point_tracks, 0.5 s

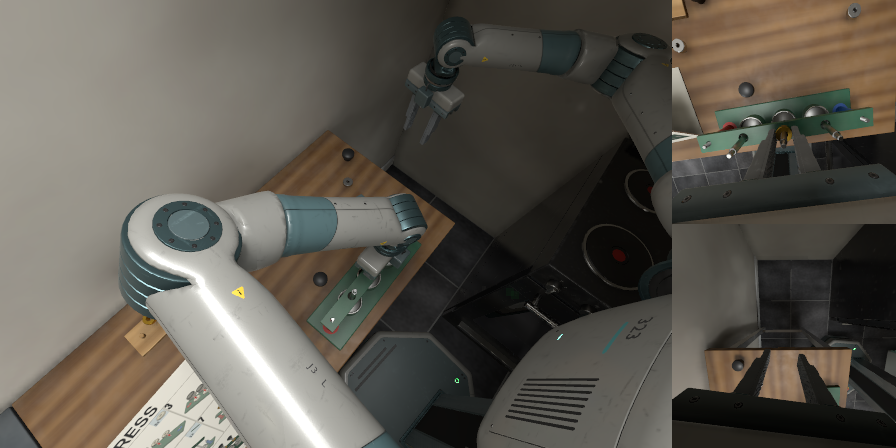R 213 -244 893, -6 42 91, 65 71 -28, 50. L 88 101 785, -6 41 91, 65 -67 35, 28. Base. Camera 876, 6 -41 -91
0: (429.9, 96.1, 0.784)
1: (406.3, 122.3, 0.903)
2: (425.2, 139.0, 0.883)
10: (382.9, 248.6, 0.676)
11: (379.4, 259.1, 0.793)
12: (366.7, 274.1, 0.776)
base: (0.000, 0.000, 0.000)

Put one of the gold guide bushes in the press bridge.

0: (429.9, 96.1, 0.784)
1: (406.3, 122.3, 0.902)
2: (425.2, 139.0, 0.883)
10: (382.1, 250.3, 0.683)
11: (380.8, 258.1, 0.803)
12: (364.0, 277.9, 0.781)
